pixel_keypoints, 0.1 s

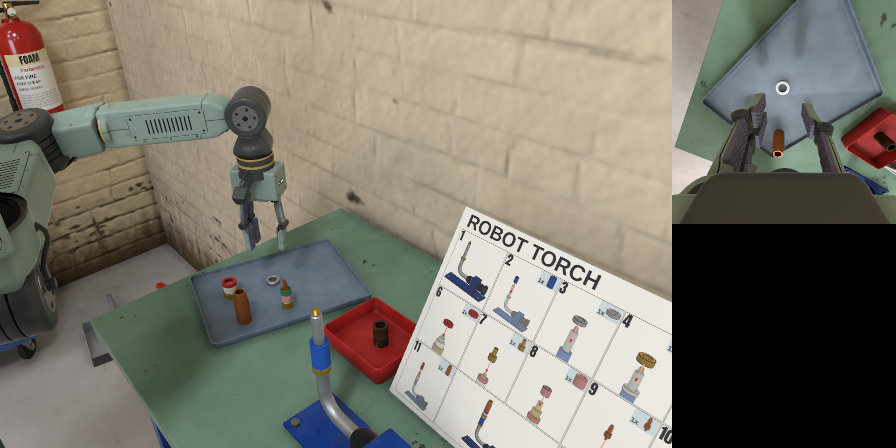R -128 26 1074, 6 86 51, 96 9 -27, 46. Base. Camera 673, -7 -86 -51

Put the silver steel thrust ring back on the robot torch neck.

R424463523417543521449547524 B500500500
